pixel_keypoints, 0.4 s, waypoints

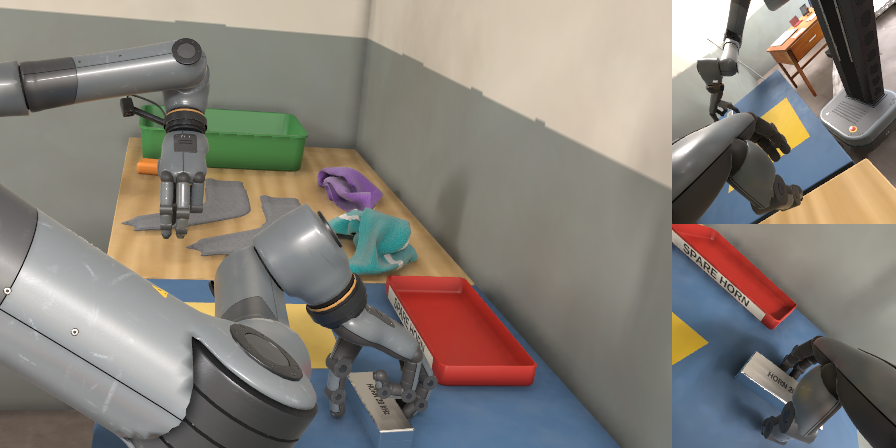R 42 202 947, -10 95 31, 96 1 29, 63, tips 17 7 123, 27 87 125, 6 87 125, -13 40 67. L -246 -3 1258, -10 95 29, -22 -30 93, 44, tips 17 -17 123, 26 -77 124, 6 -77 124, -13 -40 67. Camera 494, 10 -95 -30

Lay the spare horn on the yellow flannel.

R548620500506767502564762498t500507501i500493500m500492500r500500500 L340379500336485502338505498t500500500i500501500m500500500r500501500
